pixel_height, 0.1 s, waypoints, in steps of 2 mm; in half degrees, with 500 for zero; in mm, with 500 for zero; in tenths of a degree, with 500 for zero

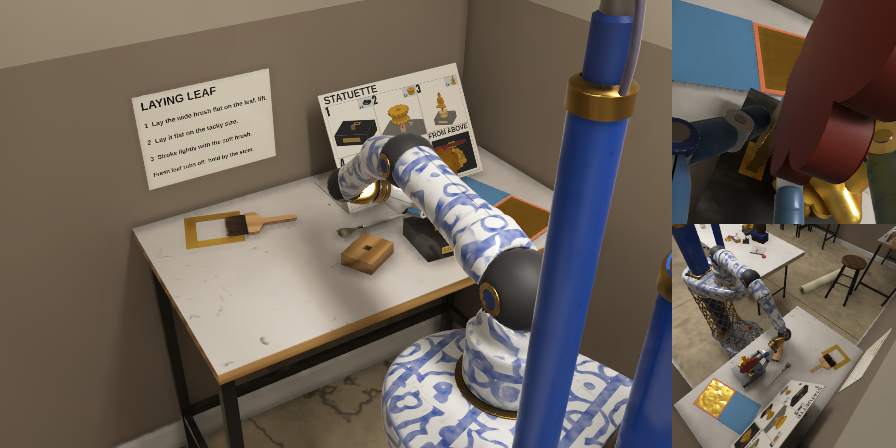R 210 858 1420, 84 37 39, 39 7 -92, 11, tips 0 -19 146, 12 8 144, -4 7 142. Base. Camera 1763, -1 55 84, 100 3 0

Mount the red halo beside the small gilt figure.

R428198452500500500504t500501500i498499500m493503503 B500500500
